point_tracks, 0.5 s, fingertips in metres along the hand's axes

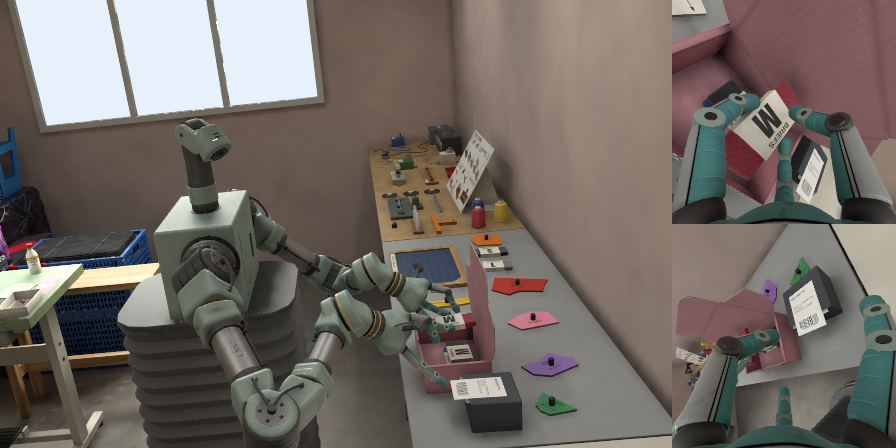R 201 258 1420, 80 35 49, -43 90 5, 117, tips 0 -15 146, 80 46 142, -80 47 142. L 290 226 1684, 88 46 14, 48 -82 -30, 47, tips 0 15 146, 35 -19 149, -35 -19 148. Base. Camera 934, -11 -94 -32
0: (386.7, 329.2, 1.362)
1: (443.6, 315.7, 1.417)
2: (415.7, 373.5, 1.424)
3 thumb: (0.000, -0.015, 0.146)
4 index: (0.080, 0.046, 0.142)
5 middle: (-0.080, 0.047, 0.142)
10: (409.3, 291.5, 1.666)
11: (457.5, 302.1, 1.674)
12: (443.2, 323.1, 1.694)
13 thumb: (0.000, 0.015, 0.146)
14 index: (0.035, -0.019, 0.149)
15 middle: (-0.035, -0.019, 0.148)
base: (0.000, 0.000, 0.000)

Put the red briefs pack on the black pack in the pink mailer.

0: (386.7, 329.3, 1.361)
1: (443.6, 315.9, 1.417)
2: (415.8, 373.4, 1.424)
5 middle: (-0.080, 0.046, 0.142)
10: (411.3, 300.0, 1.674)
11: (457.6, 312.9, 1.684)
12: (446.5, 329.1, 1.700)
14 index: (0.030, -0.018, 0.148)
15 middle: (-0.029, -0.018, 0.147)
